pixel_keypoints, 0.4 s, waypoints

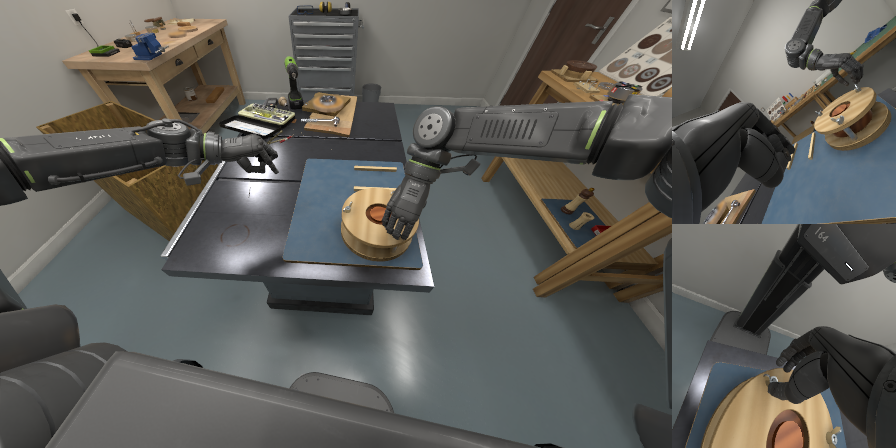R 152 10 493, 5 56 83, -50 73 -46, 22, tips 12 22 105, 18 57 105, 4 57 105, -11 57 102, -23 59 91. L -146 -128 530, 55 40 73, -80 52 32, 0, tips 17 -37 67, 15 -40 105, 5 -37 62, -8 -34 56, -19 -33 50. Base. Camera 517, 0 -63 -78

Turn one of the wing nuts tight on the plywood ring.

R583450499570496499566515502t500500500i500499500m500500500r500500500l500499500 L392365497435422499441414499t500500500i500500500m500500500r500500500l500500500 B501500500
